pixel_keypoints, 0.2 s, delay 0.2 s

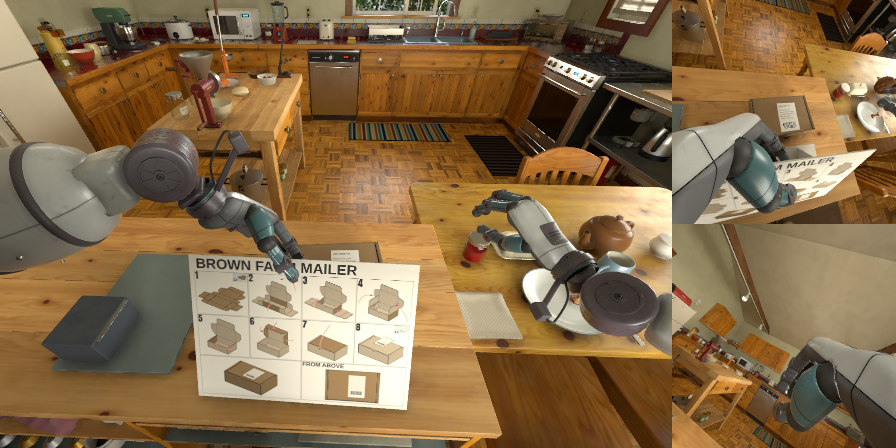R 324 -7 618, -25 -9 96, -17 -98 -14, 18, tips 21 38 153, 30 77 155, 6 77 154. L -76 77 500, 60 80 2, -4 5 -100, 35, tips 21 -31 153, 30 -86 154, 6 -86 154. Base. Head 9 41. Camera 648, 0 -75 -66

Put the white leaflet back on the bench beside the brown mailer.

R696501501t500500500i500500500 L413432477452517470458513484t500500500i500500500m500500500 B500500500
